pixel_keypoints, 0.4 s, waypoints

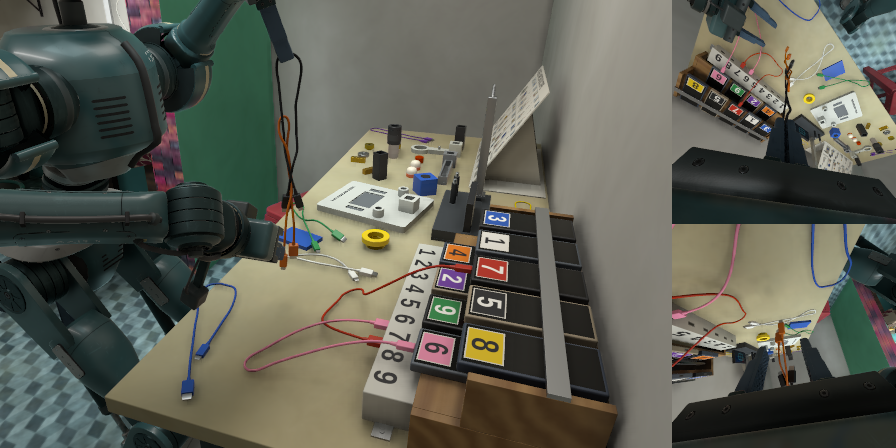R -111 38 728, 20 21 96, -96 -13 23, 45. L -73 -241 691, 32 82 48, -20 -44 88, 2. Base. Camera 503, 1 -89 -45

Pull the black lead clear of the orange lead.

R427481606468510592436504587 L413122500446240497448244503 B500500500
